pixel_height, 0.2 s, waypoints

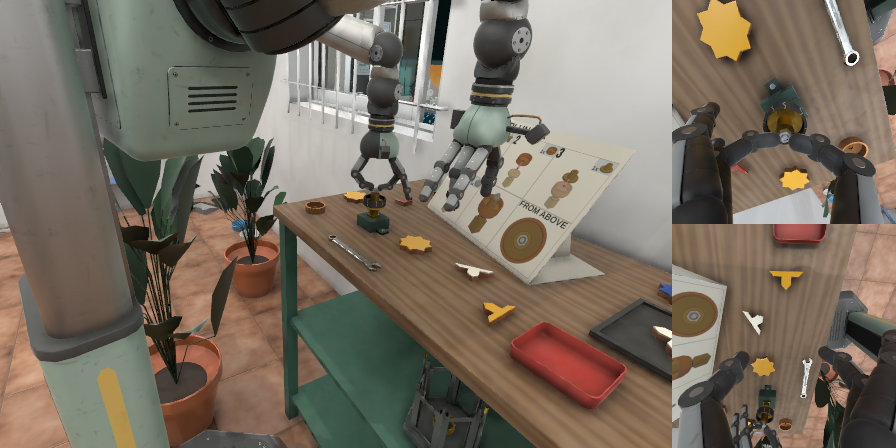R 237 207 597, 0 100 1, -76 0 -65, 80, tips 0 -50 145, 23 102 129, 0 48 147, -23 102 129. L 109 302 874, 0 100 0, -100 0 4, 8, tips 0 14 129, 23 -78 145, 0 -11 130, -23 -79 145. Base. Camera 401, 1 41 91, 100 -4 0

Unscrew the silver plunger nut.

R471193194500500500499t500501500i500500500m500500500r500500500 L375190097500465500492t500489494i500500500m500517490r500500500 B500500500
